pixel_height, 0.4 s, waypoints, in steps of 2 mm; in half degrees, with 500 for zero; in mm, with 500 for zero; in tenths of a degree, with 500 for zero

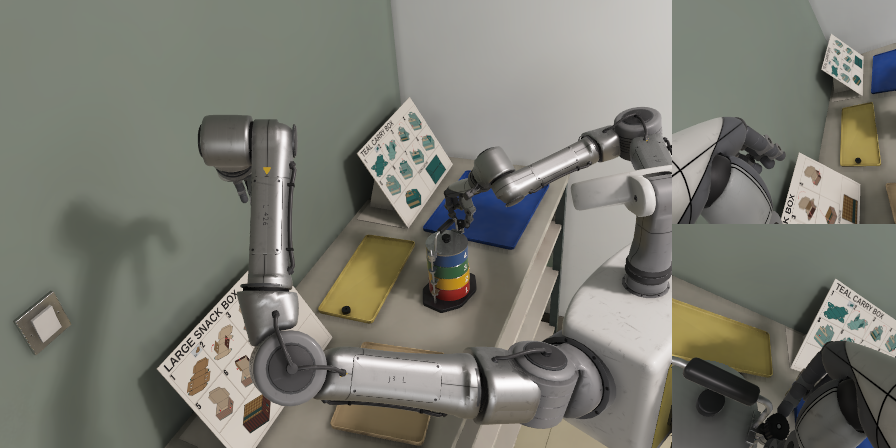R 188 992 1383, 1 100 0, -60 1 80, 13, tips 15 29 134, 16 70 135, 7 48 68, -11 46 61. L -232 602 944, 0 100 1, 19 0 -98, 104, tips 9 10 133, 25 -112 135, 7 -113 135, -11 -113 131. Base. Camera 1995, -9 56 82, 99 15 0

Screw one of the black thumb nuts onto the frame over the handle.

R461223502499478501503t500498500i500502500m500499505r500498504 L260211696 B500500500
